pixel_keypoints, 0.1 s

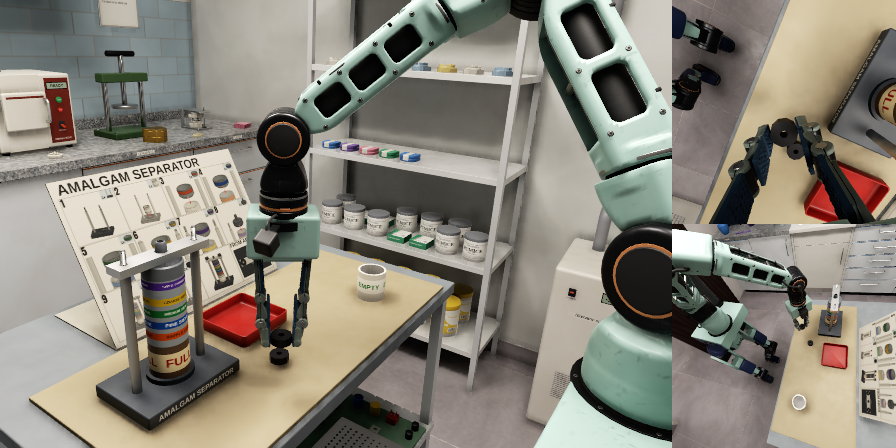R -79 153 733, -5 94 33, -99 -1 -12, 31. Base. Camera 502, 4 -94 -33

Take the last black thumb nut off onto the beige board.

R468579537480690527451683544 B500500500
